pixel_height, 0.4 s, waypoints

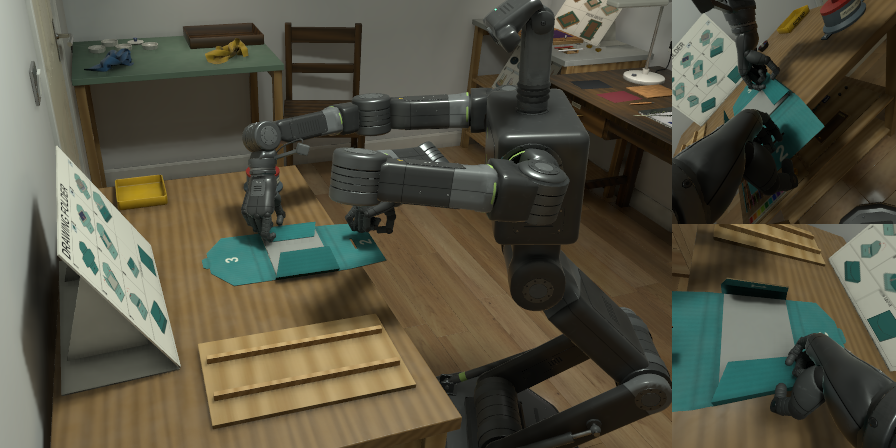R -119 771 1300, 26 96 13, -27 20 -94, 18, tips 16 24 106, 17 69 107, 6 44 74, -10 40 66, -22 39 60. L 94 769 1299, -7 100 0, 99 7 7, 18, tips 17 -24 106, 17 -70 107, 6 -44 74, -10 -40 66, -22 -39 60. Base. Camera 783, 1 50 87, 100 -2 0

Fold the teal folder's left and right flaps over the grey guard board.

R276234008501500500501t500500500i500501501m500500500r500500500l500500500 L368234013500500500501t500500500i500500500m500500500r500500500l500500500 B500500500
